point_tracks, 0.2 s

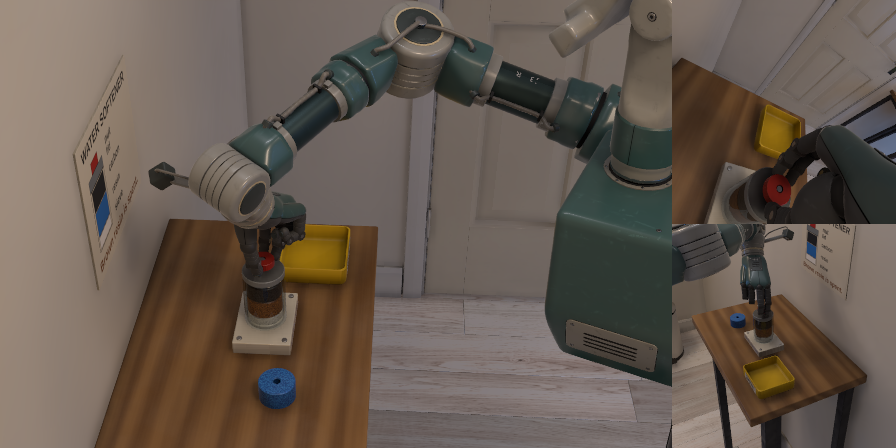R -97 46 1376, 1 80 60, 35 -56 75, 24, tips 16 28 124, 24 68 125, 6 66 124, -10 40 65, -21 40 59. Base. Camera 985, 0 -80 -60
0: (257.4, 183.7, 1.304)
1: (255.5, 267.4, 1.360)
2: (268.8, 248.0, 1.393)
3: (0.016, 0.028, 0.124)
4: (0.024, 0.068, 0.125)
5: (0.006, 0.066, 0.124)
6: (-0.010, 0.040, 0.065)
7: (-0.021, 0.040, 0.059)
base: (0.000, 0.000, 0.000)

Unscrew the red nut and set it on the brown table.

0: (257.5, 183.1, 1.305)
1: (261.2, 263.4, 1.366)
2: (263.3, 250.3, 1.388)
3: (0.017, 0.051, 0.116)
4: (0.022, 0.055, 0.122)
5: (0.006, 0.056, 0.120)
6: (-0.010, 0.040, 0.062)
7: (-0.020, 0.040, 0.056)
